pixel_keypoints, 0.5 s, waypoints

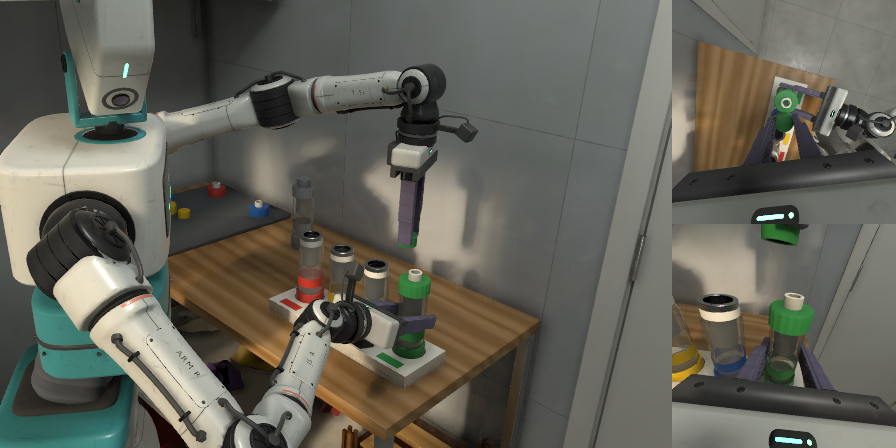R 147 168 1177, 67 5 74, 70 30 -65, 50. L 127 16 1121, -4 92 38, -37 34 -86, 33. Camera 1547, 4 -92 -38

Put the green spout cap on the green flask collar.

R538640500566626497591644504 L585443498577547502583533494
